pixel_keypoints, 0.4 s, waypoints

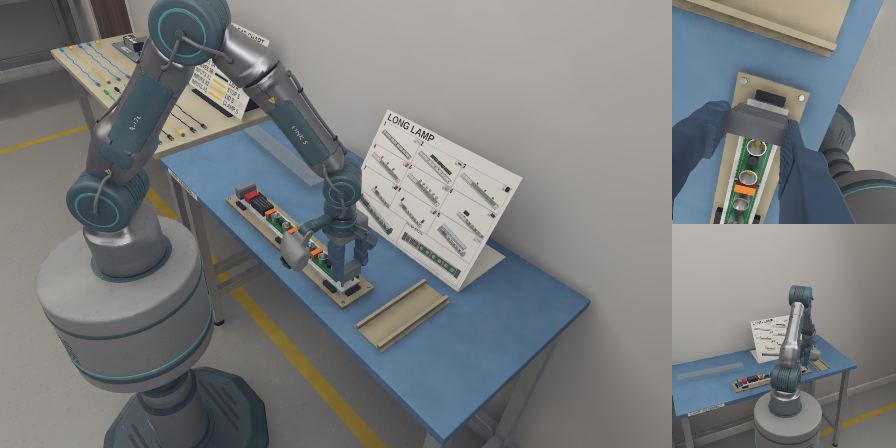R 8 109 1086, -2 77 64, -77 40 -50, 55. Base. Camera 853, 1 -77 -64

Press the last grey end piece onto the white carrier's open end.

R502513502512564499490583504 B500500500
